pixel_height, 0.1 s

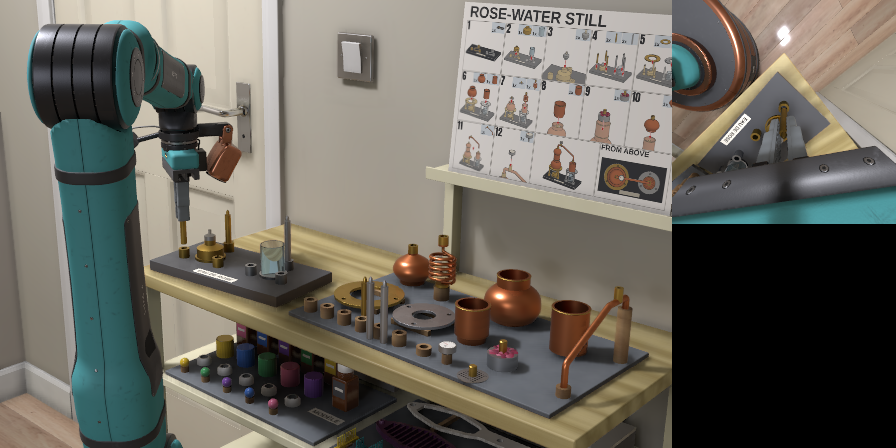R -274 495 1667, 0 100 0, -33 0 94, 10. Camera 598, 0 29 96, 100 0 0

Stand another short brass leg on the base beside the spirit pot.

R182213101500500500490
